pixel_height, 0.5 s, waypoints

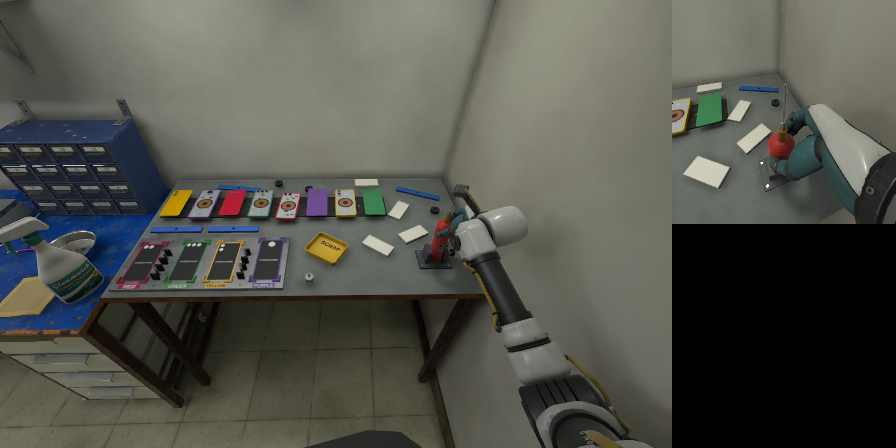R 297 550 565, -43 84 33, 61 0 79, 35, tips 15 21 124, 23 70 125, 6 71 125, -10 42 56, -22 42 51. Base. Head -13 42. Camera 682, 0 69 73, 100 0 0

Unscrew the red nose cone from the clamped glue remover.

R444228133501463501502t500498500i500502500m500502500r500500500l501499500 B500500500
